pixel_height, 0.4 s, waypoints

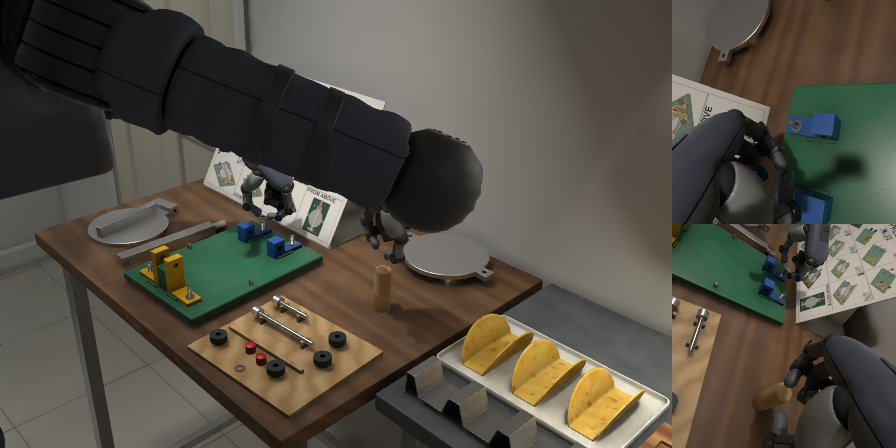R 75 567 1001, 0 100 0, -45 0 89, 14, tips 18 26 107, 18 67 108, 6 44 74, -10 40 66, -22 39 59. L -135 633 1257, -24 97 2, -97 -24 8, 3, tips 17 -33 107, 19 -58 108, 7 -44 66, -10 -42 59, -22 -41 54. Base. Camera 699, 0 46 89, 100 0 0

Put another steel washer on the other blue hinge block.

R382254131500500500501t500500500m500500499r500500499l500500500 L262216052500501502497t501495497i501506497m500499497r500499498l500499498
